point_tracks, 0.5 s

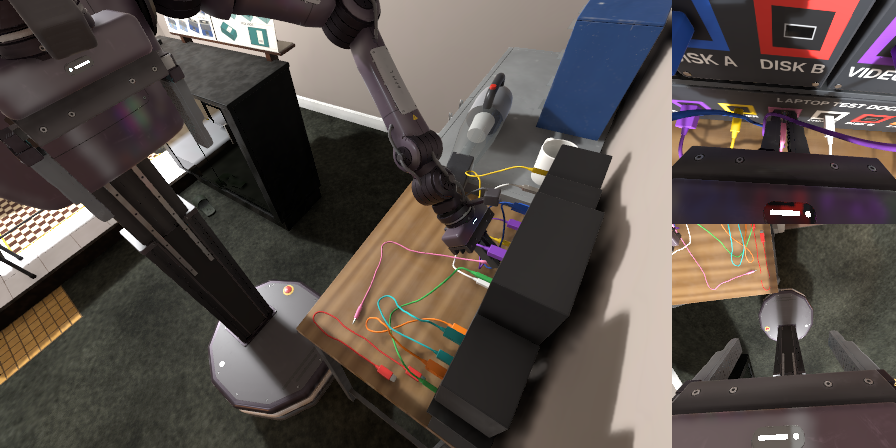R -183 -56 317, 15 62 77, -62 67 -42, 110. L 332 74 659, 67 71 19, -60 68 -42, 8. Base. Camera 676, -16 -62 -77
0: (50.7, 39.8, 0.225)
1: (203.1, 131.6, 0.344)
2: (91.3, 209.7, 0.290)
10: (459.9, 217.3, 0.636)
11: (491.9, 263.5, 0.653)
12: (497.0, 253.8, 0.664)
base: (0.000, 0.000, 0.000)

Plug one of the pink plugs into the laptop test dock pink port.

0: (51.0, 40.0, 0.225)
1: (203.1, 131.7, 0.345)
2: (91.3, 209.6, 0.291)
10: (459.5, 216.8, 0.636)
11: (492.2, 261.6, 0.655)
12: (495.9, 254.6, 0.663)
